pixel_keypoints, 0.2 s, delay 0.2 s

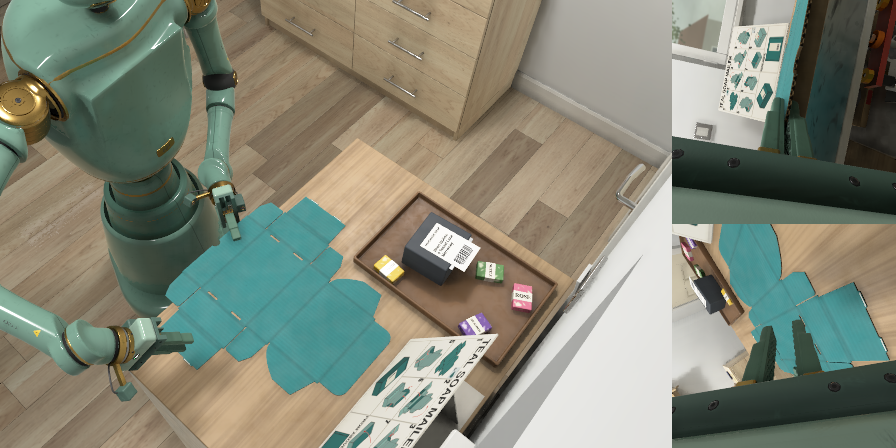R -296 229 1183, 66 11 75, -63 62 47, 19. L -240 32 1481, 34 78 -52, 0 55 83, 3. Base. Camera 2061, 2 -55 -84

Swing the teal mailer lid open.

R290691506353673499343692504 L390460502402520501401514505 B500500500
